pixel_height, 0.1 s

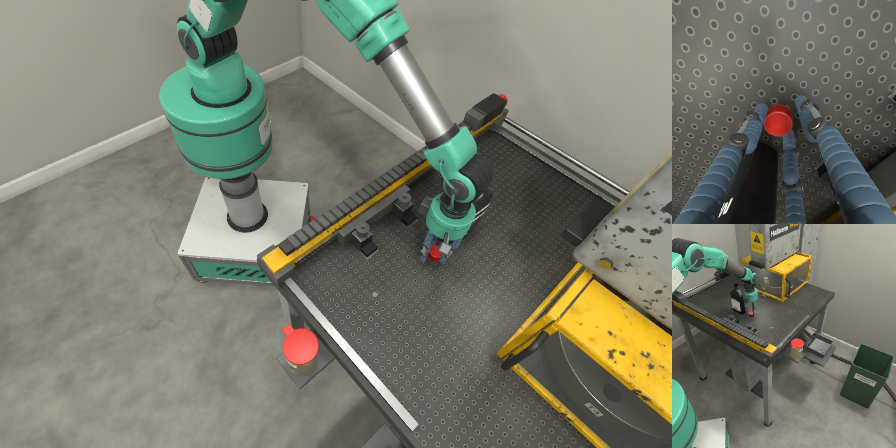R 284 859 516, 0 100 0, -90 0 -44, 44. Camera 878, 2 82 58, 100 -3 0

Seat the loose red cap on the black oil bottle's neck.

R432252018500500500460
